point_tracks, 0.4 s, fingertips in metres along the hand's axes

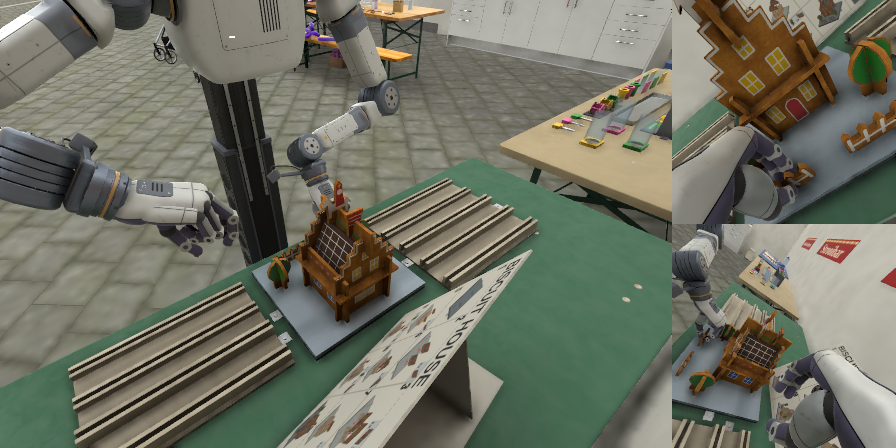R -189 27 528, 24 70 67, 90 -42 11, 32, tips 15 23 124, 23 70 126, 7 70 126, -10 40 66, -21 39 60. L -19 29 905, 4 80 60, -60 -46 66, 3, tips 15 -36 124, 24 -53 125, 6 -54 125, -10 -42 56, -22 -42 51. Base. Camera 618, -4 -78 -63
0: (164.4, 177.9, 0.447)
1: (193.3, 248.0, 0.525)
2: (225.7, 233.4, 0.531)
3 thumb: (0.015, 0.023, 0.124)
4 index: (0.023, 0.070, 0.126)
5 middle: (0.007, 0.070, 0.126)
6 ring: (-0.010, 0.040, 0.066)
7 little: (-0.021, 0.039, 0.060)
10: (324.9, 194.8, 0.834)
11: (325.0, 232.2, 0.913)
12: (330.1, 236.4, 0.898)
13 thumb: (0.015, -0.036, 0.124)
14 index: (0.024, -0.053, 0.125)
15 middle: (0.006, -0.054, 0.125)
16 ring: (-0.010, -0.042, 0.056)
17 little: (-0.022, -0.042, 0.051)
base: (0.000, 0.000, 0.000)

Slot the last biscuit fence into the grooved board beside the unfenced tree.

0: (164.4, 177.8, 0.447)
1: (193.2, 248.0, 0.525)
2: (225.8, 233.3, 0.531)
4 index: (0.023, 0.071, 0.126)
7 little: (-0.021, 0.039, 0.059)
10: (324.9, 194.1, 0.833)
11: (322.1, 229.2, 0.920)
12: (333.1, 238.3, 0.888)
13 thumb: (0.015, -0.020, 0.124)
14 index: (0.025, -0.071, 0.125)
15 middle: (0.006, -0.071, 0.125)
16 ring: (-0.010, -0.042, 0.059)
17 little: (-0.022, -0.040, 0.055)
